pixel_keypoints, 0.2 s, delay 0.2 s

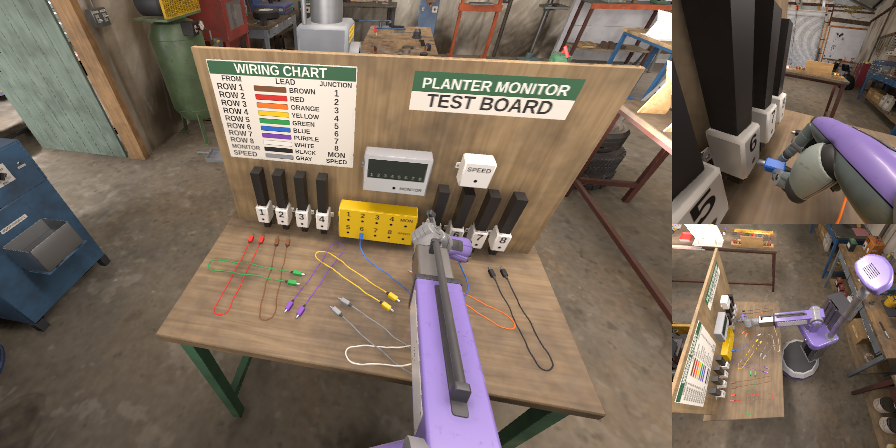R 402 86 1022, 19 29 94, 98 6 -21, 0, tips 15 38 121, 16 61 122, 7 33 70, -8 29 64, -17 31 57. Base. Camera 1692, 0 -74 -67

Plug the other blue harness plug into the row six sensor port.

R625522506613533507622535505t507534481i507464483m500500500r500500499l500500501
